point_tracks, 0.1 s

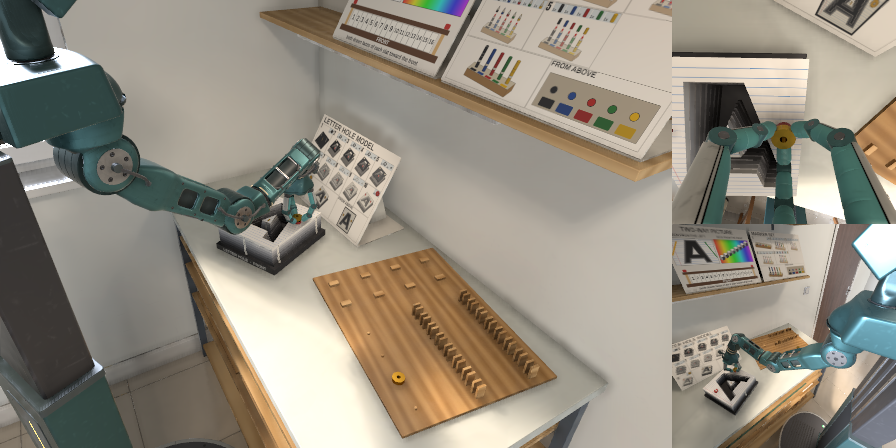R -114 -22 1422, -1 84 55, 45 49 -75, 21, tips 0 -19 151, 16 9 152, -16 9 152. Base. Camera 1713, 1 -83 -55
0: (295.1, 179.5, 1.357)
1: (293.9, 212.2, 1.438)
2: (299.1, 218.8, 1.407)
3: (0.000, -0.019, 0.151)
4: (0.016, 0.009, 0.152)
5: (-0.016, 0.009, 0.152)
base: (0.000, 0.000, 0.000)

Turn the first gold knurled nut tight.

0: (294.9, 179.2, 1.356)
1: (296.6, 212.7, 1.433)
2: (296.4, 217.4, 1.411)
3: (0.000, 0.009, 0.134)
4: (-0.018, -0.010, 0.124)
5: (0.018, -0.011, 0.124)
